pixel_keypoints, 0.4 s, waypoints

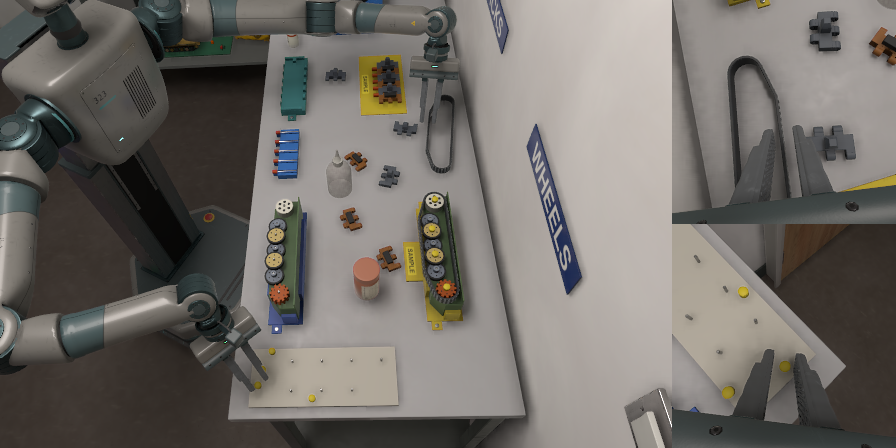R -172 333 1070, 33 76 56, -77 56 -30, 25. L 264 -304 1428, -2 84 53, -99 -11 13, 22. Base. Camera 1122, -6 -54 -84

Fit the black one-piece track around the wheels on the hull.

R393678499 L596293526584352525599353525 B500500500
